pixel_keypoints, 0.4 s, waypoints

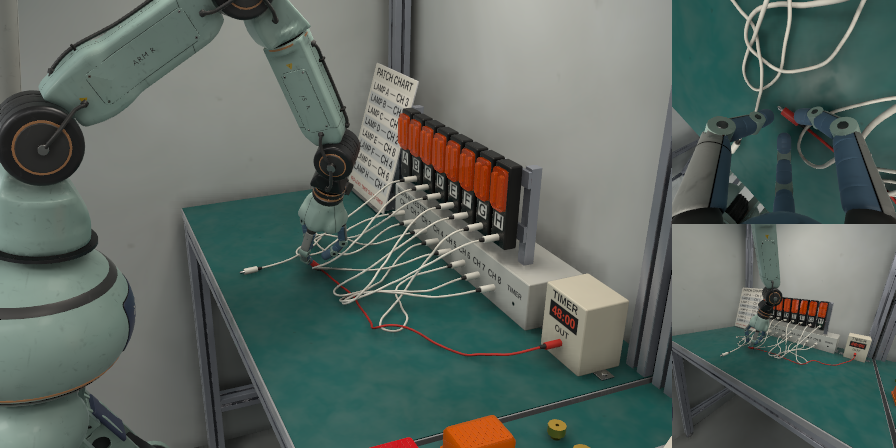R -43 56 1489, -18 73 66, 49 65 -58, 28, tips 0 -22 146, 19 11 147, -19 11 147. Base. Camera 681, -2 -92 -40

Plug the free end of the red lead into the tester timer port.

R488490508472540509484567507t500500500i500500500m500500500 B500500500
